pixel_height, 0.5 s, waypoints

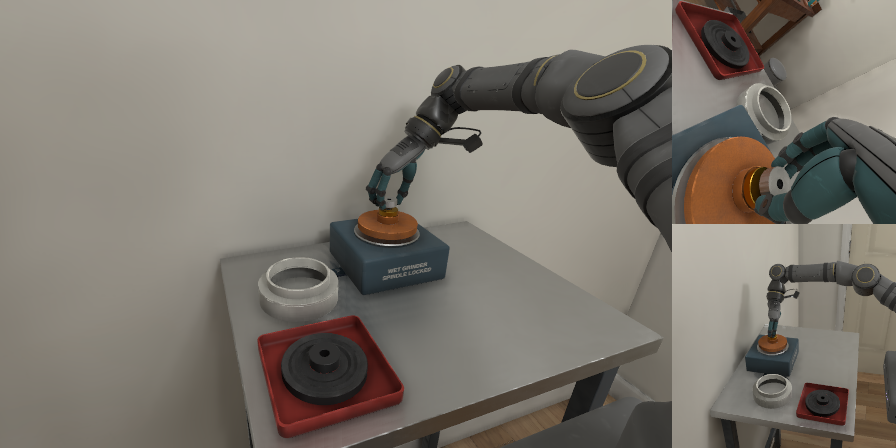R 101 238 640, -8 99 15, -88 0 -48, 26, tips 12 19 105, 18 57 106, 4 57 106. Base. Camera 374, 1 41 91, 100 -2 0

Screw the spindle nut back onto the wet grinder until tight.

R387199136480600498483t502518495i499491497m500496498 B500500500
